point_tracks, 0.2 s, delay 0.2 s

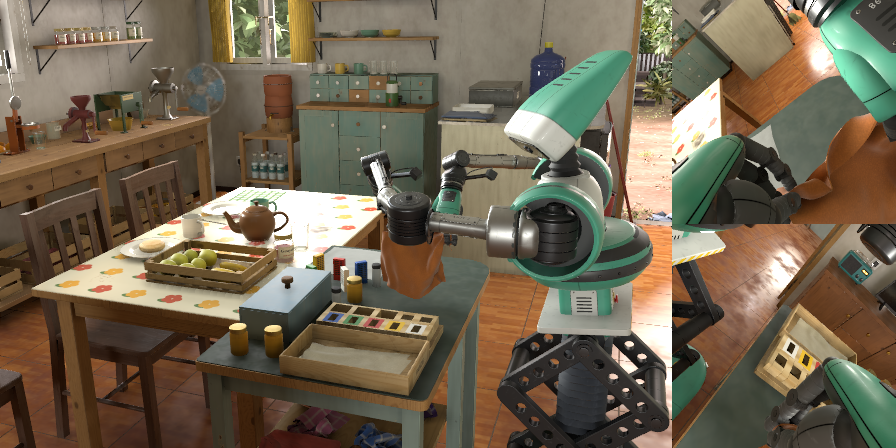R 311 45 1890, 1 95 30, -34 29 -90, 0, tips 15 38 125, 24 47 125, 6 48 125, -10 43 56, -22 42 51. L 159 3 1935, 3 96 29, -36 28 -89, 0, tips 21 -48 123, 23 -64 124, 5 -37 119, -10 -43 56, -22 -41 51. Base. Camera 1594, -2 -96 -29
0: (452.0, 196.6, 1.854)
1: (451.1, 238.5, 1.899)
2: (449.7, 240.8, 1.881)
3: (0.015, 0.038, 0.125)
4: (0.024, 0.047, 0.125)
5: (0.006, 0.048, 0.125)
6: (-0.010, 0.043, 0.056)
7: (-0.022, 0.042, 0.051)
10: (392.4, 181.9, 1.901)
11: (391.7, 225.3, 1.926)
12: (393.8, 223.3, 1.944)
13: (0.021, -0.048, 0.123)
14: (0.023, -0.064, 0.124)
15: (0.005, -0.037, 0.119)
16: (-0.010, -0.043, 0.056)
17: (-0.022, -0.041, 0.051)
base: (0.000, 0.000, 0.000)

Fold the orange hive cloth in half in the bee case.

0: (455.2, 177.4, 1.850)
1: (454.4, 219.9, 1.895)
2: (453.0, 222.0, 1.877)
3: (0.020, 0.078, 0.104)
4: (0.017, 0.030, 0.116)
5: (0.003, 0.030, 0.113)
7: (-0.021, 0.042, 0.050)
10: (392.6, 171.0, 1.906)
11: (391.8, 214.5, 1.932)
12: (393.9, 212.5, 1.950)
13: (0.020, -0.077, 0.105)
14: (0.021, -0.050, 0.119)
15: (0.004, -0.031, 0.115)
